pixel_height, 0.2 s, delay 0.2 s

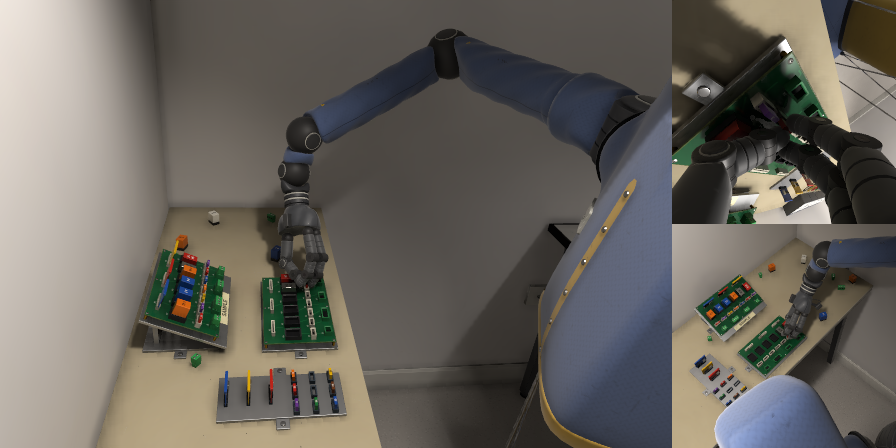R -27 699 1021, 15 76 -63, 79 -48 -38, 0, tips 0 -6 175, 15 11 178, -15 4 176. Base. Camera 748, 3 47 88, 100 -7 0

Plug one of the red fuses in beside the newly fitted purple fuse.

R303275058500500500500t500495500i500505500m500505500 B500500500
